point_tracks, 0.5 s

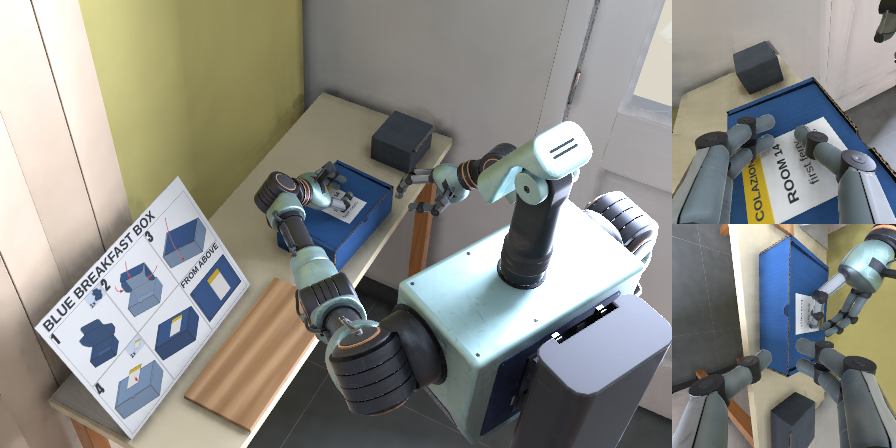R 158 -55 1821, -72 27 63, -58 -74 -34, 25, tips 0 -22 146, 12 20 147, -12 20 147. L 14 -78 1880, 57 -8 82, 57 76 -32, 20, tips 0 19 146, 12 -18 147, -12 -17 146. Base. Camera 2248, 1 -67 -74
0: (453.2, 180.6, 1.745)
1: (413.7, 205.2, 1.829)
2: (402.4, 189.7, 1.813)
3: (0.000, -0.022, 0.146)
4: (0.012, 0.020, 0.147)
5: (-0.012, 0.020, 0.147)
10: (309.2, 190.7, 1.782)
11: (346.3, 194.9, 1.874)
12: (336.1, 181.6, 1.886)
13: (0.000, 0.019, 0.146)
14: (0.012, -0.018, 0.147)
15: (-0.012, -0.017, 0.146)
base: (0.000, 0.000, 0.000)

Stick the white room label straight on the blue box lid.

0: (453.5, 180.4, 1.746)
1: (414.0, 205.1, 1.829)
2: (402.6, 189.5, 1.814)
3: (0.000, -0.021, 0.146)
4: (0.012, 0.020, 0.146)
5: (-0.012, 0.021, 0.147)
10: (313.3, 196.8, 1.789)
11: (351.7, 202.9, 1.877)
12: (342.7, 188.6, 1.891)
15: (-0.012, -0.018, 0.146)
